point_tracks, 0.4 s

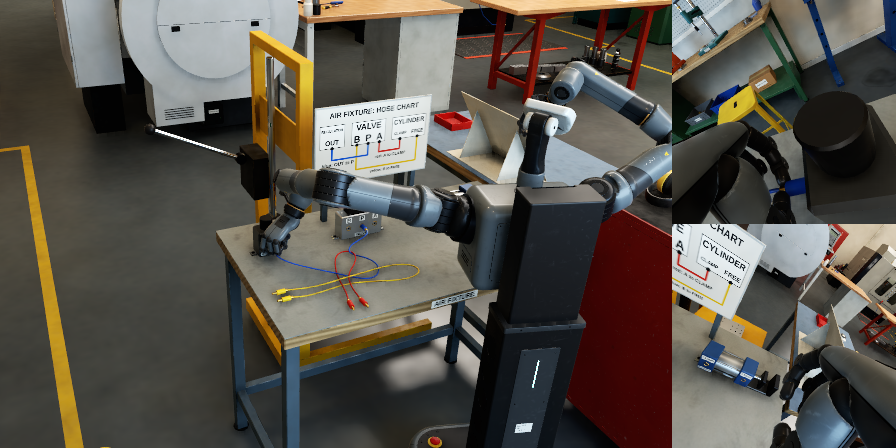R 589 -259 2003, -7 89 45, -21 -46 86, 12, tips 17 26 107, 26 67 109, 6 44 75, -13 40 67. L -186 91 2005, -5 83 55, 68 -37 63, 0, tips 16 -35 107, 25 -53 108, 6 -45 63, -14 -43 57. Base. Camera 1070, 3 -88 -48
0: (536.8, 99.3, 1.949)
1: (531.1, 139.6, 1.989)
2: (526.2, 135.9, 2.017)
3: (0.017, 0.026, 0.107)
4: (0.026, 0.067, 0.109)
5: (0.006, 0.044, 0.075)
6: (-0.013, 0.040, 0.067)
10: (274.1, 220.0, 1.939)
11: (276.4, 251.7, 2.011)
12: (271.6, 254.4, 1.999)
13: (0.016, -0.035, 0.107)
14: (0.025, -0.053, 0.108)
15: (0.006, -0.045, 0.063)
16: (-0.014, -0.043, 0.057)
base: (0.000, 0.000, 0.000)

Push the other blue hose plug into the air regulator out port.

0: (536.8, 99.2, 1.949)
1: (531.1, 139.5, 1.989)
2: (526.2, 135.8, 2.017)
5: (0.006, 0.044, 0.074)
10: (273.1, 218.2, 1.946)
11: (275.5, 249.8, 2.018)
12: (270.5, 252.5, 2.005)
13: (0.018, -0.041, 0.104)
14: (0.025, -0.048, 0.105)
16: (-0.013, -0.042, 0.058)
